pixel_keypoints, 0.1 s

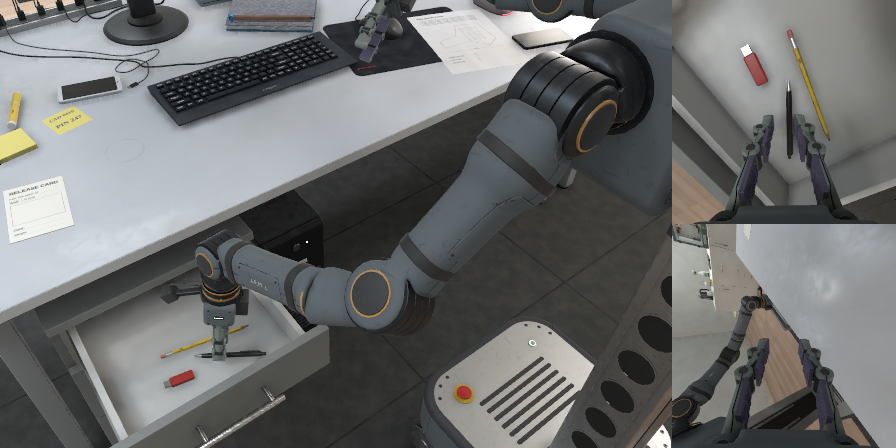R 60 -354 1181, -44 89 -11, 21 23 95, 40. L -212 221 1092, -13 75 64, -4 -65 76, 28. Camera 974, 0 -71 -70

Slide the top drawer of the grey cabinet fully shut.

R555158500526222500531245500 L404595471390661454389673472
